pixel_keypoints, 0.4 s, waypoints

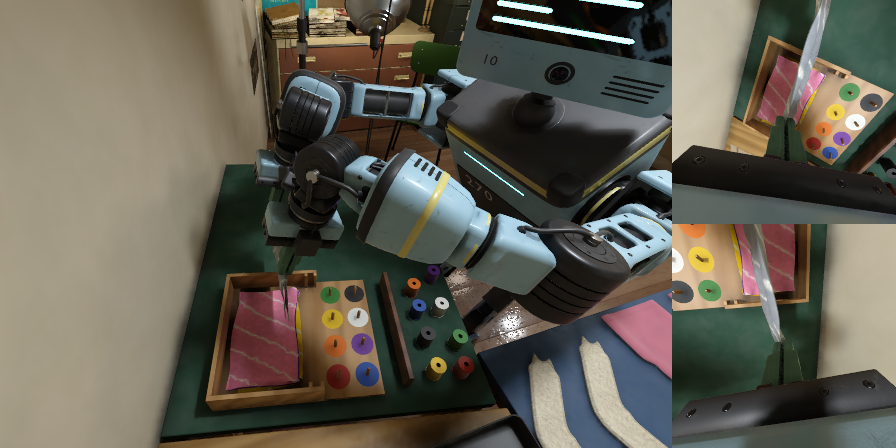R -122 -28 642, -35 71 61, -90 -6 -44, 2. L -85 72 543, -36 71 60, 89 8 45, 2. Base. Camera 643, 6 -71 -70

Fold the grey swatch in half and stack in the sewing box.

R452436445434508447420504439 L462529429437603432422599424 B500500500
